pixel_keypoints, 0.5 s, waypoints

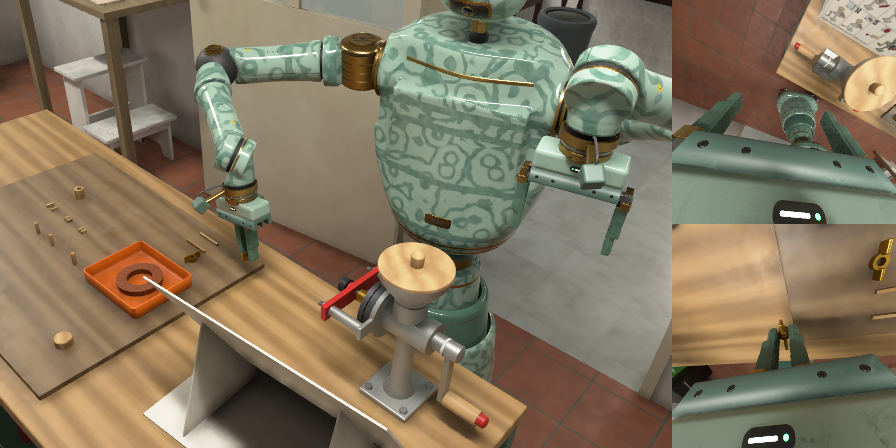R -175 57 1322, 6 89 45, -74 -26 62, 15. L 302 9 883, -4 82 57, -89 -29 35, 110. Base. Camera 879, 4 -82 -57

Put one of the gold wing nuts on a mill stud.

R428462490458545452451549447 L745393500 B500500500
